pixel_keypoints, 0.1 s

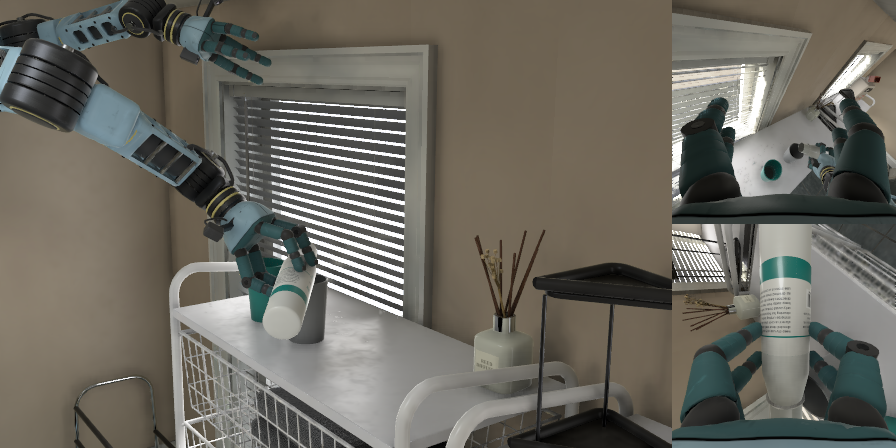R -66 76 1176, 69 70 -20, -59 70 40, 43, tips 19 -28 130, 19 31 131, -19 32 131, -19 -30 131. L -144 -291 1382, 91 39 -12, -8 -13 -99, 112, tips 19 66 131, 19 -66 131, -19 -66 131, -19 66 131. Camera 1287, 0 -98 -20

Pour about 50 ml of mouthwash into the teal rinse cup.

R403491500465558502447590497t500516496i500474493m500473493r500525493 L357215500
